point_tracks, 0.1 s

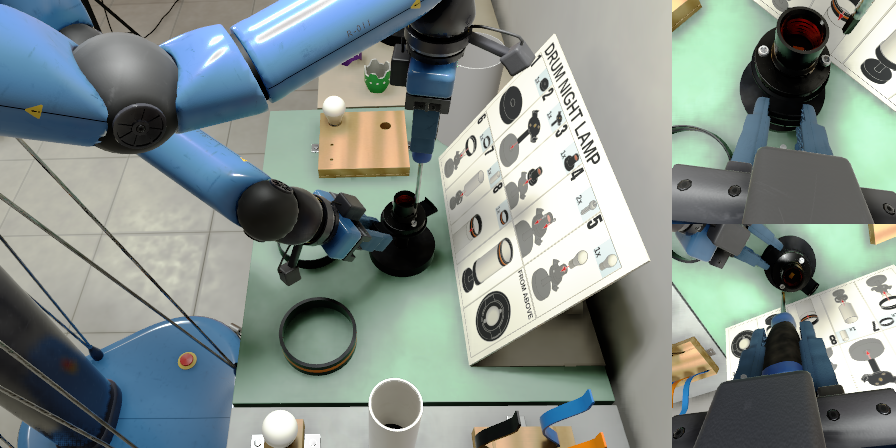R 111 -115 688, 3 61 79, 20 -78 60, 29. L 60 15 844, 64 14 75, 50 67 -55, 28. Base. Camera 1554, -5 -62 -78
0: (434.3, 49.2, 0.593)
1: (421.1, 145.3, 0.673)
2: (425.3, 118.6, 0.703)
10: (322.3, 221.7, 0.754)
11: (382.4, 243.4, 0.831)
12: (365.7, 222.4, 0.858)
base: (0.000, 0.000, 0.000)

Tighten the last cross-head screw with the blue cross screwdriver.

0: (433.1, 56.1, 0.600)
1: (420.5, 147.9, 0.683)
2: (423.9, 126.2, 0.706)
10: (322.4, 221.6, 0.754)
11: (377.6, 237.1, 0.839)
12: (370.6, 228.4, 0.850)
